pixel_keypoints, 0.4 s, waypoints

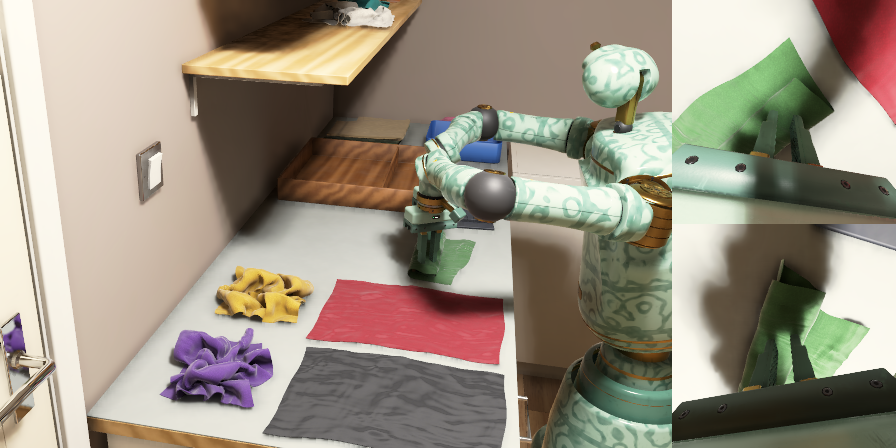R 238 24 1763, -4 92 40, 94 -10 33, 18. L 207 74 1643, -3 92 39, -94 11 -33, 18. Base. Camera 740, 3 -92 -39

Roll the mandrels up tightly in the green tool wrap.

R606446499594516499608514499 L600476499587551499602548499 B500500500
